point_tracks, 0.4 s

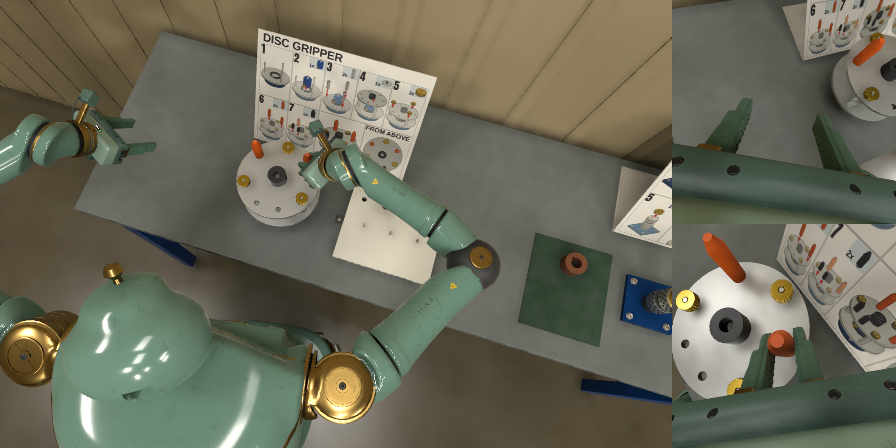R -65 -145 1064, -46 -17 87, 67 -72 21, 21. L -424 -191 986, 46 -22 86, 69 70 -19, 66. Base. Camera 2007, 1 -28 -96
0: (330.2, 163.2, 0.959)
1: (301.0, 166.6, 1.060)
2: (312.9, 154.6, 1.068)
10: (86.5, 137.1, 0.883)
11: (150.3, 147.4, 0.978)
12: (126.2, 121.0, 0.994)
base: (0.000, 0.000, 0.000)

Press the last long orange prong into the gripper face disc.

0: (330.3, 165.4, 0.970)
1: (302.6, 167.1, 1.072)
2: (311.8, 157.8, 1.078)
10: (86.5, 137.2, 0.883)
11: (150.4, 147.4, 0.978)
12: (126.3, 121.0, 0.994)
